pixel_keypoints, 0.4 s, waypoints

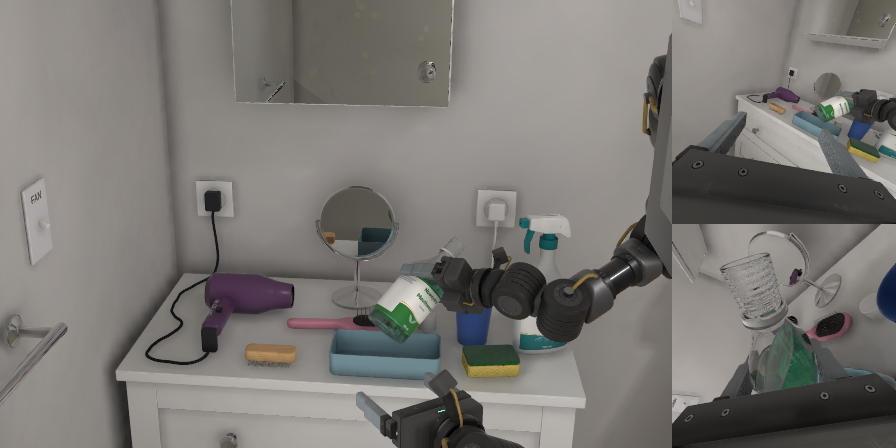R 149 106 1580, -74 -2 67, 52 61 60, 68. L 86 232 1200, -47 -27 84, 88 -17 44, 100. Camera 800, 0 -94 -35

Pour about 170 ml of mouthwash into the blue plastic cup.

R639603508575566508589614502 L611810499596733499523766499
